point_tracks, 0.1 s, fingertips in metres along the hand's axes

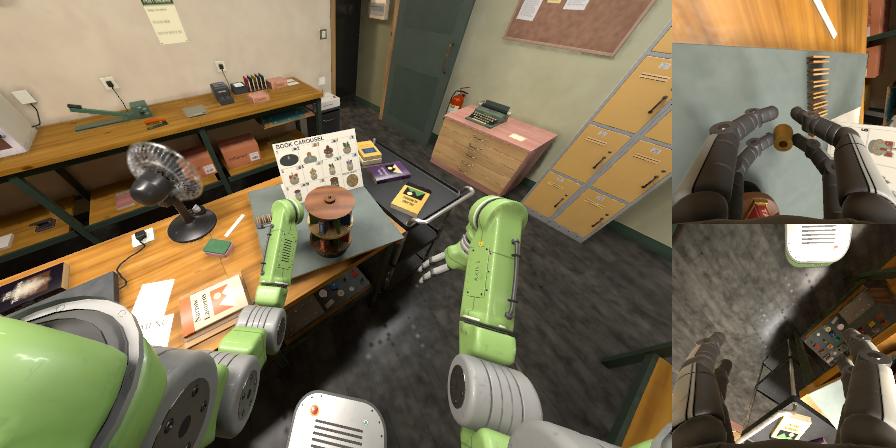R 319 155 633, 0 67 74, -98 -13 12, 126, tips 18 -74 147, 18 74 147, -18 74 147, -18 -74 147. L -215 15 887, -30 19 94, -22 -97 13, 13, tips 18 14 147, 18 -14 147, -18 -18 148, -18 17 148. Base. Head 10 48. Camera 792, 0 -67 -75
0: (466.6, 253.9, 0.543)
1: (475.3, 282.1, 0.624)
2: (421.4, 273.9, 0.641)
3 thumb: (0.018, -0.074, 0.147)
4 index: (0.018, 0.074, 0.147)
5 middle: (-0.018, 0.074, 0.147)
6 ring: (-0.018, -0.074, 0.147)
10: (283.1, 220.9, 0.775)
11: (280.0, 222.9, 0.889)
12: (281.5, 230.9, 0.885)
13 thumb: (0.018, 0.014, 0.147)
14 index: (0.018, -0.014, 0.147)
15 middle: (-0.018, -0.018, 0.148)
16 ring: (-0.018, 0.017, 0.148)
base: (0.000, 0.000, 0.000)
head: (0.174, 0.839)

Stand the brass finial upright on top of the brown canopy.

0: (466.7, 254.0, 0.543)
1: (475.3, 282.1, 0.624)
2: (421.4, 273.9, 0.641)
10: (284.9, 228.4, 0.770)
11: (279.2, 225.0, 0.881)
12: (278.3, 233.3, 0.878)
13 thumb: (0.018, 0.015, 0.147)
14 index: (0.018, -0.015, 0.146)
15 middle: (-0.018, -0.011, 0.146)
16 ring: (-0.018, 0.011, 0.146)
